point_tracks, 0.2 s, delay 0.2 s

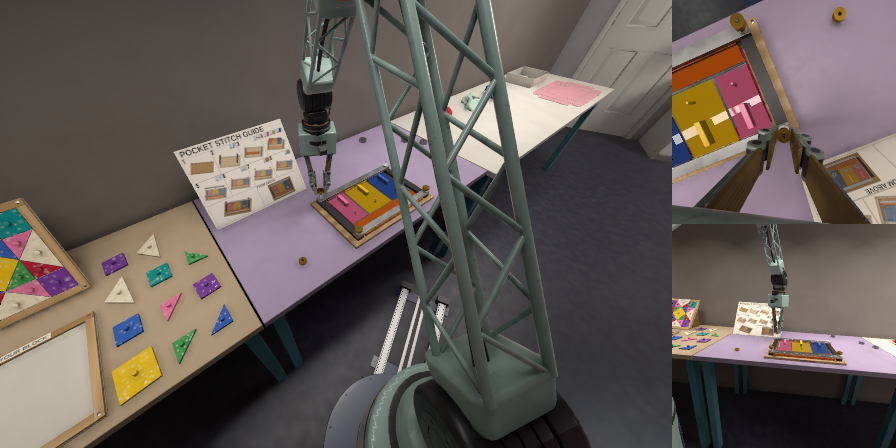R -61 -143 950, 0 67 74, -99 10 -9, 25. Base. Head -13 48. Camera 705, 0 -67 -74
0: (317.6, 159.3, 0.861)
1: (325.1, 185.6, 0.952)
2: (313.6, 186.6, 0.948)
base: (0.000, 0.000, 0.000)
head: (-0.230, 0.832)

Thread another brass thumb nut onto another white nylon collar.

0: (317.6, 160.1, 0.864)
1: (323.9, 186.4, 0.954)
2: (314.8, 187.2, 0.951)
